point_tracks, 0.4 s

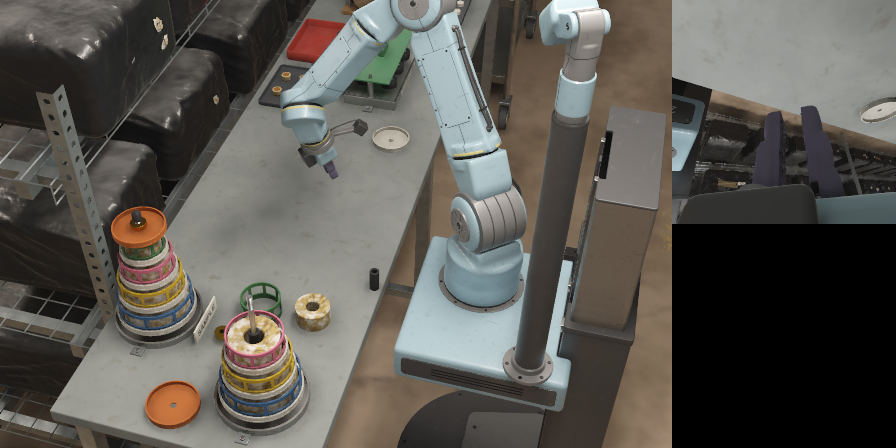R -9 -110 1955, 29 59 75, -47 -60 65, 13. Base. Camera 1382, -3 -74 -68
0: (313.1, 132.6, 1.865)
1: (334.5, 175.0, 1.944)
2: (327.2, 166.2, 1.966)
base: (0.000, 0.000, 0.000)

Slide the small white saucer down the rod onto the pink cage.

0: (330.0, 111.5, 1.946)
1: (349.8, 153.1, 2.025)
2: (342.7, 144.9, 2.047)
